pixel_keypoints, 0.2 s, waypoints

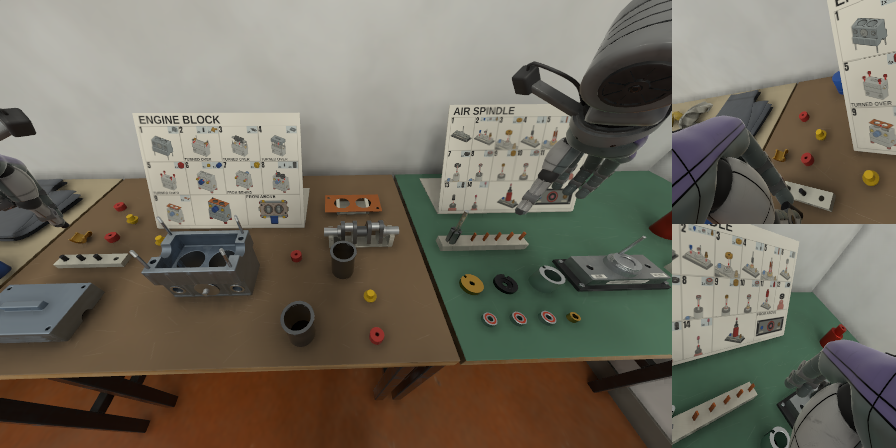R 335 -46 360, 0 71 71, 87 -35 35, 96, tips 15 -12 123, 21 106 124, 4 106 125, -12 107 122. L -462 -12 367, 0 71 71, 73 48 -48, 0, tips 15 -38 124, 16 -58 125, 7 -44 63, -10 -43 56. Base. Head 0 45. Camera 1266, 0 -71 -71

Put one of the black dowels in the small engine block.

R770340499685474500724441500t500500500i500500500m500500500r500500500 L142366454225482463224473466t501488496i502512496m500500500r500500500 E500500
